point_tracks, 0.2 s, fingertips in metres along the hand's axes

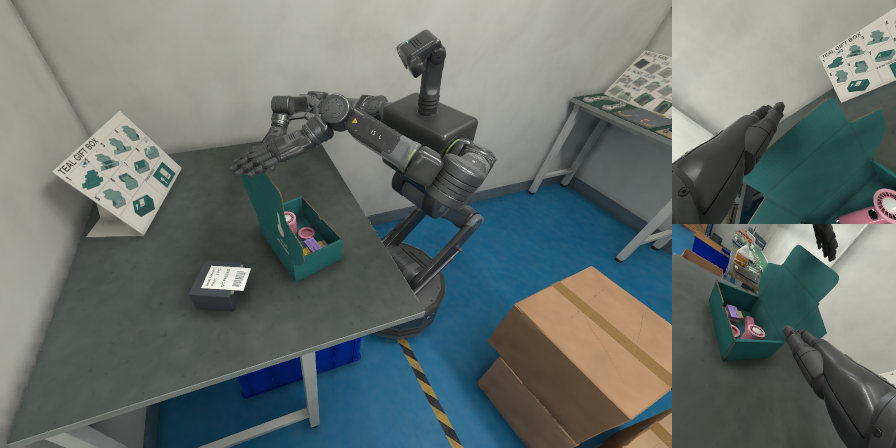R -208 -212 1127, -6 88 47, -18 46 -87, 29, tips 56 104 74, 27 143 97, 4 154 102, -18 145 98, -40 123 86. L -155 -124 792, -32 72 61, 88 0 47, 30, tips 55 -104 74, 26 -143 97, 5 -153 102, -18 -145 98, -40 -123 85. Base. Camera 1569, 2 -73 -68
0: (277.1, 131.6, 1.071)
1: (280.2, 163.1, 1.149)
2: (275.7, 167.1, 1.106)
3 thumb: (0.056, 0.104, 0.074)
4 index: (0.027, 0.143, 0.097)
5 middle: (0.004, 0.154, 0.102)
6 ring: (-0.018, 0.145, 0.098)
7 little: (-0.040, 0.123, 0.086)
10: (284.9, 132.3, 0.718)
11: (283.8, 175.2, 0.803)
12: (264.9, 173.8, 0.780)
13 thumb: (0.055, -0.104, 0.074)
14 index: (0.026, -0.143, 0.097)
15 middle: (0.005, -0.153, 0.102)
16 ring: (-0.018, -0.145, 0.098)
17 little: (-0.040, -0.123, 0.085)
base: (0.000, 0.000, 0.000)

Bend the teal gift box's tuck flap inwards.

0: (270.3, 129.6, 1.060)
1: (280.5, 162.3, 1.129)
2: (273.1, 165.8, 1.087)
4 index: (0.026, 0.143, 0.097)
10: (286.1, 140.9, 0.733)
11: (284.9, 182.1, 0.818)
12: (266.5, 180.9, 0.795)
13 thumb: (0.056, -0.104, 0.074)
